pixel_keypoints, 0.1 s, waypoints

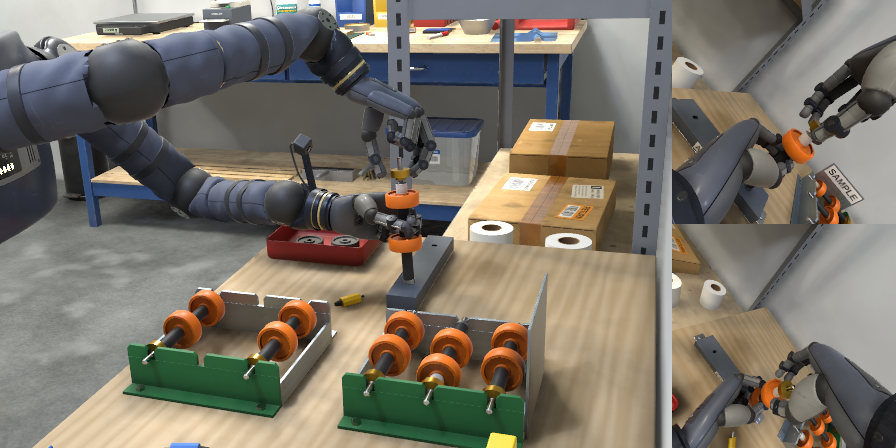R 90 -81 1214, 9 97 23, 100 -8 -4, 30, tips 14 22 125, 24 66 126, 6 67 126, -10 43 56, -22 41 51. L 100 3 1211, 43 35 -84, -90 17 -39, 0, tips 17 -43 122, 24 -52 125, 6 -49 124, -10 -42 56, -22 -41 51. Base. Camera 523, -4 -94 -33

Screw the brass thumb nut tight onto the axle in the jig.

R538287507526415504565409509t501500500i500506500m501505499r500498507l501497506 L525458511559499512570495513t504464477i493522489m499516489r500501501l500500500 B500500499
